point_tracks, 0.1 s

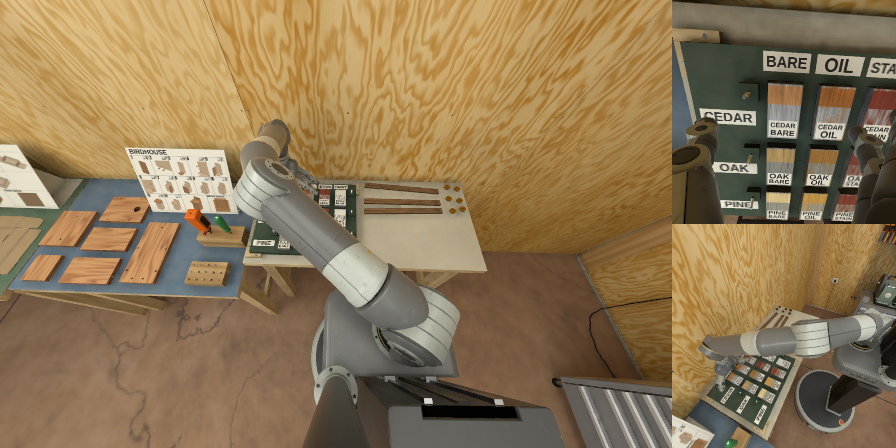R -204 -159 993, 0 50 87, 100 2 -2, 152, tips 0 -89 177, 30 117 163, 0 88 179, -30 120 160. Base. Camera 879, 0 -50 -87
0: (283.4, 167.8, 0.889)
1: (269.5, 186.7, 0.994)
2: (308.3, 187.4, 0.991)
3: (0.000, -0.089, 0.177)
4: (0.030, 0.117, 0.163)
5: (0.000, 0.088, 0.179)
6: (-0.030, 0.120, 0.160)
base: (0.000, 0.000, 0.000)

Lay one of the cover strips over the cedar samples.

0: (283.4, 167.8, 0.889)
1: (269.5, 186.6, 0.994)
2: (308.3, 187.5, 0.992)
3: (0.000, -0.092, 0.176)
4: (0.030, 0.125, 0.157)
5: (0.000, 0.090, 0.178)
6: (-0.030, 0.124, 0.157)
